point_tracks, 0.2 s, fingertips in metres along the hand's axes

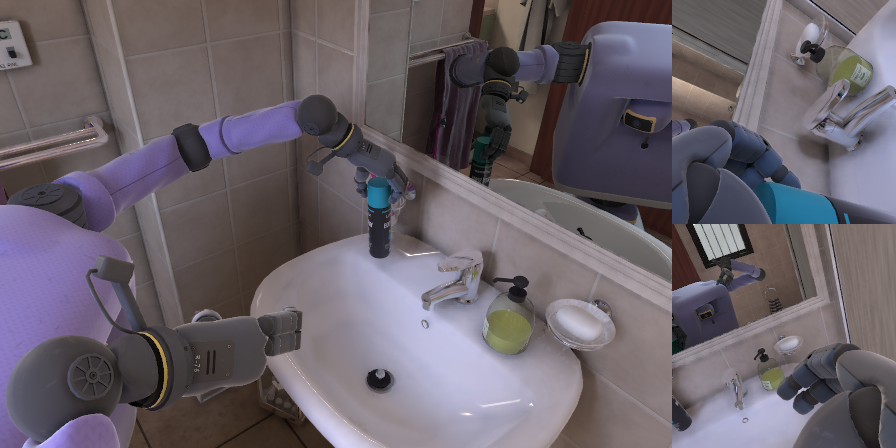R -94 101 532, -3 -1 100, 100 6 3, 71, tips 17 -2 106, 26 85 107, 7 85 107. L 90 -59 985, 20 61 77, -94 -10 32, 42, tips 17 -4 106, 26 -61 106, 7 -61 106. Camera 1531, 1 -82 -57
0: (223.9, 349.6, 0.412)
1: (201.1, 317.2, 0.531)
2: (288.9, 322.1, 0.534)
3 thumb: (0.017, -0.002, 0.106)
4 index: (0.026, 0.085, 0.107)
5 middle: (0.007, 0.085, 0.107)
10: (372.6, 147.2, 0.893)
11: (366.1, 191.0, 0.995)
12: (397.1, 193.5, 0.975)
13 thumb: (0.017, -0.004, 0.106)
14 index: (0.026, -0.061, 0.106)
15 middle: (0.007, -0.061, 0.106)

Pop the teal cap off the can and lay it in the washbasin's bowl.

0: (267.8, 365.4, 0.452)
1: (240.0, 328.7, 0.568)
2: (307.8, 329.3, 0.574)
3 thumb: (0.017, 0.013, 0.107)
4 index: (0.026, 0.074, 0.107)
5 middle: (0.007, 0.080, 0.107)
10: (356.3, 152.3, 0.865)
11: (358.9, 197.6, 0.963)
12: (381.4, 201.8, 0.942)
13 thumb: (0.017, -0.028, 0.103)
14 index: (0.026, -0.044, 0.100)
15 middle: (0.007, -0.052, 0.104)
